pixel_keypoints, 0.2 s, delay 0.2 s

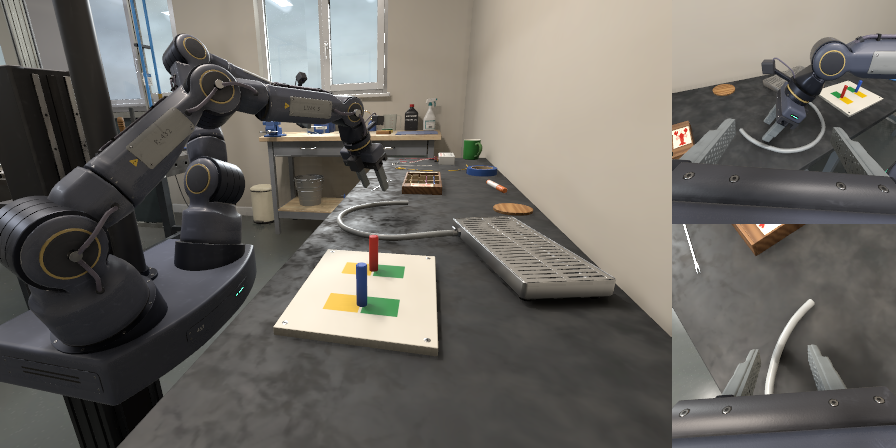R 106 -108 960, 38 70 61, 71 20 -67, 54. L -33 -289 1007, 63 51 -58, -75 23 -61, 110. Camera 271, -3 -95 -31

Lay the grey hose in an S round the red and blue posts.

R523387510528438508548443507 L464327500469349500504346500
